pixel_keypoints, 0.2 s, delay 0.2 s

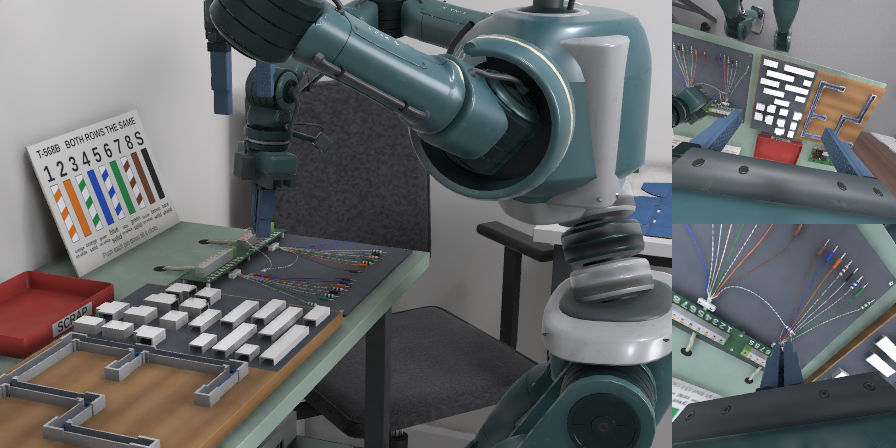R -111 6 1660, -9 96 25, 48 26 -84, 4. L -110 -156 1353, 0 96 29, -35 28 -90, 110. Base. Camera 1376, 1 -96 -29

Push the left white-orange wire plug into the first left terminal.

R418399507391511495396516497 L407157500 B500500500
